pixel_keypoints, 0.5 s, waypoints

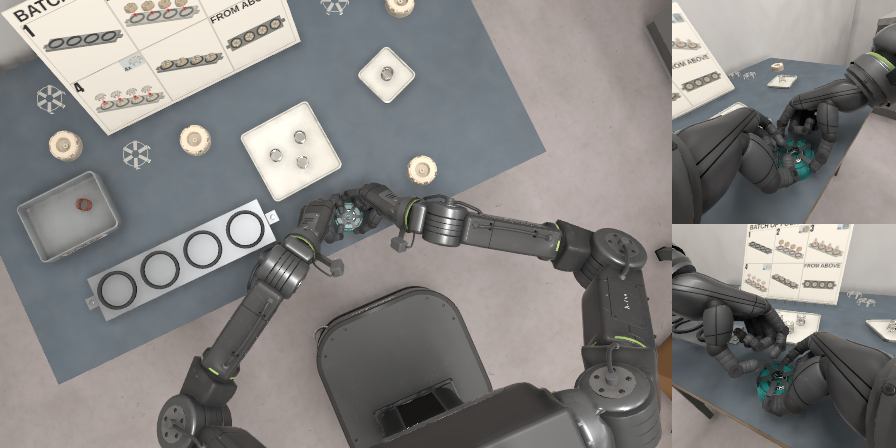R 27 -18 1127, -59 36 72, -48 -87 4, 33, tips 13 7 105, 13 69 105, 6 38 53, -9 36 47, -18 35 43. L 12 -8 1107, 49 6 87, -1 100 -6, 7, tips 15 -25 90, 15 -53 92, 5 -36 63, -8 -34 56, -18 -33 50. Base. Camera 1149, 1 -5 -100

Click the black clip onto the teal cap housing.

R554447502518498502508472502t499512499i501487498m500500500r500500500l500500500 L483481535514499532515474532t500500500i500500500m500500500r499500500l500500500 B500500500
